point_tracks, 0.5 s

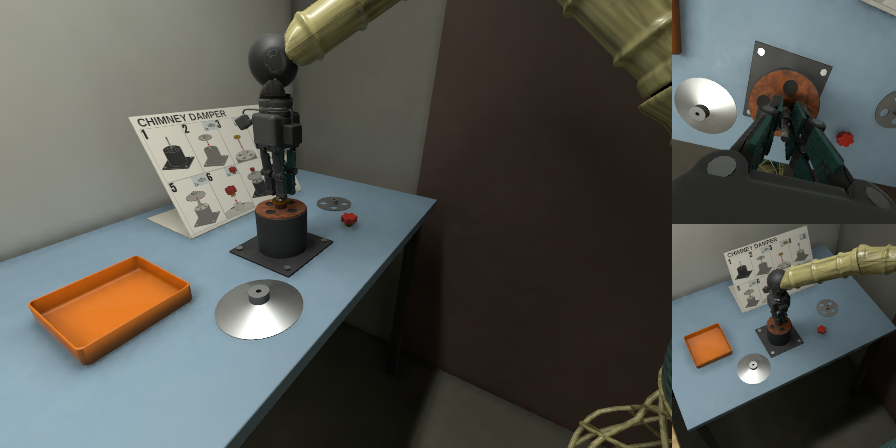R -117 -79 647, -3 89 45, 52 -37 77, 15. Camera 375, 3 -89 -45
0: (276.1, 126.3, 0.593)
1: (273.7, 187.7, 0.634)
2: (284.7, 183.0, 0.660)

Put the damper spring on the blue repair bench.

0: (270.1, 84.0, 0.548)
1: (270.5, 152.2, 0.595)
2: (277.6, 150.2, 0.610)
